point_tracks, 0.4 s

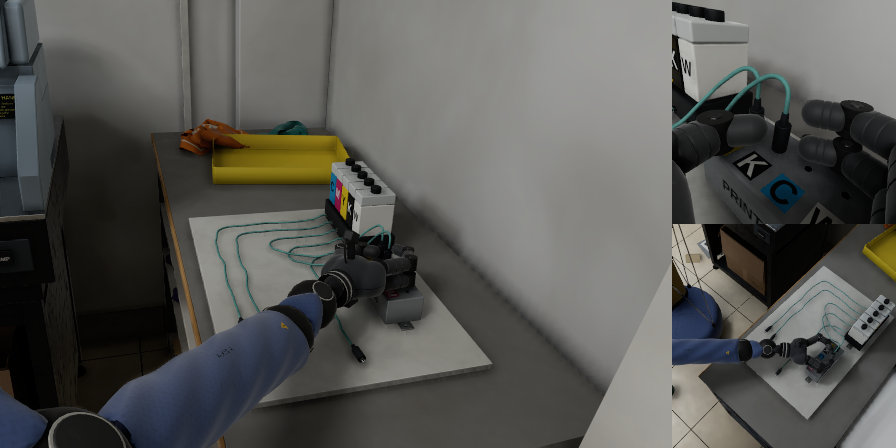R 96 54 1122, 51 -26 82, 86 21 -46, 24, tips 0 -24 158, 15 22 160, -15 22 160. Base. Camera 620, 7 -90 -44
0: (355.9, 273.1, 1.024)
1: (376.2, 249.2, 1.132)
2: (397.3, 254.7, 1.112)
3: (0.000, -0.024, 0.158)
4: (0.015, 0.022, 0.160)
5: (-0.015, 0.022, 0.160)
base: (0.000, 0.000, 0.000)

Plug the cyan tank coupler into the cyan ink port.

0: (346.1, 261.1, 0.977)
1: (359.9, 251.2, 1.096)
2: (382.6, 253.6, 1.079)
3: (0.000, -0.024, 0.159)
4: (0.015, 0.023, 0.160)
5: (-0.015, 0.023, 0.160)
